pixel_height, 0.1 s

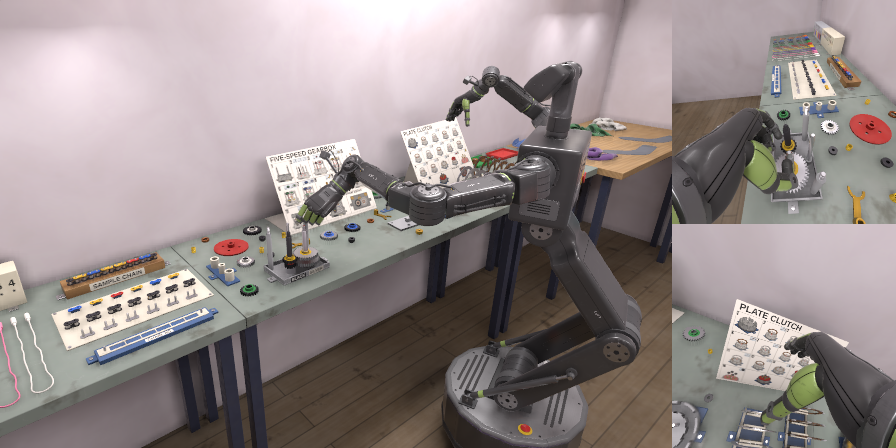R 512 446 1997, -16 98 -8, -47 0 88, 96, tips 15 -12 123, 21 106 124, 4 106 125, -13 107 122, -28 104 102. L -96 602 1335, -41 86 29, 59 0 81, 20, tips 16 -22 106, 17 -72 108, 6 -43 74, -10 -40 66, -22 -39 59. Base. Camera 769, 0 42 91, 100 1 0

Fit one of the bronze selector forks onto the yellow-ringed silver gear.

R457120323 L311219166496518496501t500500500i500500500m500500500r500500500l500501500 B500500500
